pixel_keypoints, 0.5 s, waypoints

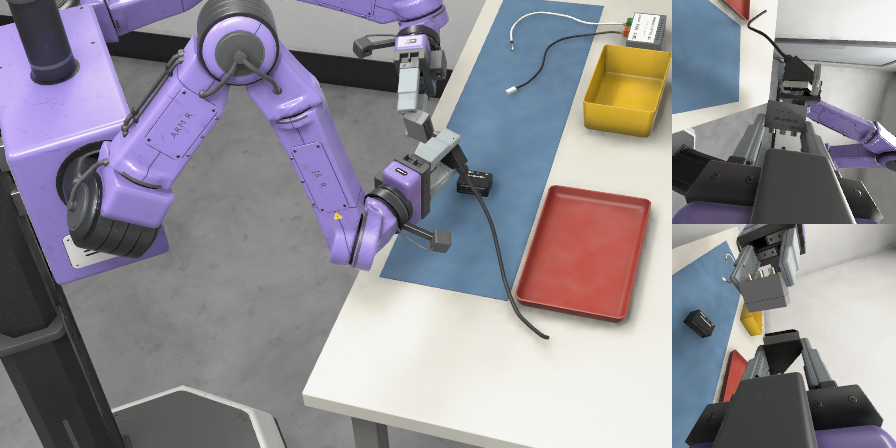R 162 -103 1538, 65 -59 48, -6 -67 -74, 46. L 114 -161 1605, -11 86 -49, -25 -50 -83, 51. Camera 1168, -10 -73 -68

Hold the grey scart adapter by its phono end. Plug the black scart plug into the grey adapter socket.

R553467505599400499594360503 L575260494559323491566365483
